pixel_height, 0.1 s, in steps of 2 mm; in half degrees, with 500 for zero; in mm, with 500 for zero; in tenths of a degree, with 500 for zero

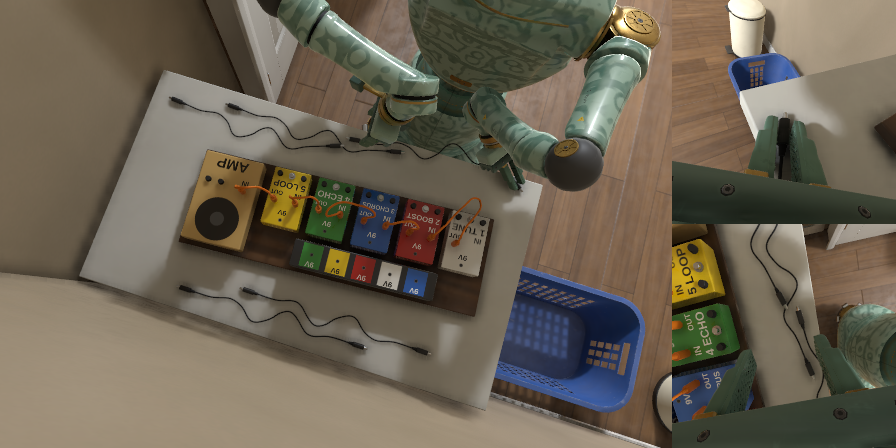R 72 966 375, -30 95 8, 27 0 96, 58. L 435 1129 301, 50 56 -65, -78 -2 -62, 14. Base. Camera 1944, 0 98 17, 100 0 0

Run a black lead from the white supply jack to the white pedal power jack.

R369127489 L515181407500500500487 B500500500
